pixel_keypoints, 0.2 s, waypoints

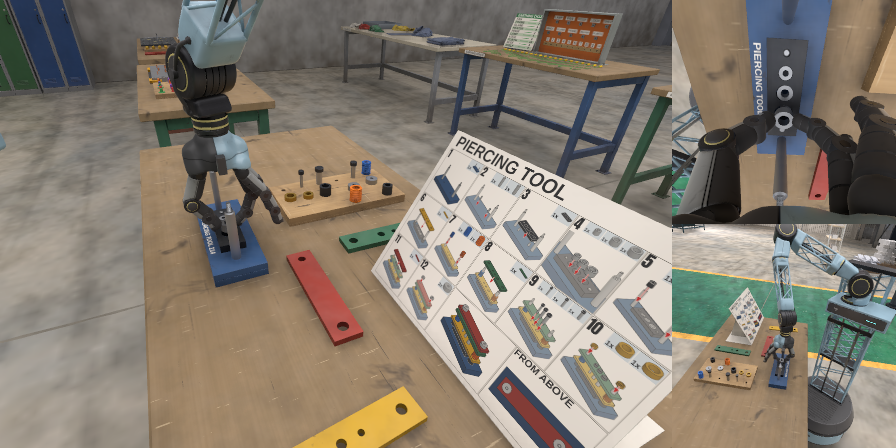R -217 -12 746, -1 84 54, 91 -21 35, 21, tips 0 -24 175, 30 95 176, 0 21 177, -30 94 176. Base. Camera 471, 1 -84 -54

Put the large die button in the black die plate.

R382410497384494506398490499t500508497i500500500m500490496r500500501 B500500500
